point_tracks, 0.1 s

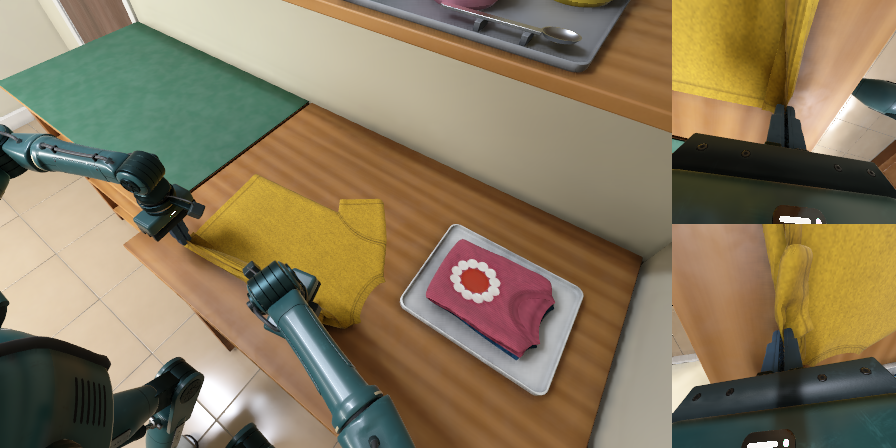R -60 178 686, 13 42 90, 41 -85 33, 4. L -344 32 791, 1 59 81, -52 70 -50, 2. Base. Camera 1492, -1 -59 -81
0: (288.9, 300.4, 0.578)
1: (301.6, 319.6, 0.682)
2: (306.9, 308.3, 0.690)
10: (160.7, 203.3, 0.693)
11: (178.9, 240.5, 0.785)
12: (186.1, 233.5, 0.796)
base: (0.000, 0.000, 0.000)

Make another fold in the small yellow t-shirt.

0: (289.3, 300.0, 0.580)
1: (300.2, 322.0, 0.681)
2: (304.9, 312.6, 0.689)
10: (159.2, 205.2, 0.692)
11: (177.9, 242.0, 0.784)
12: (184.4, 235.7, 0.794)
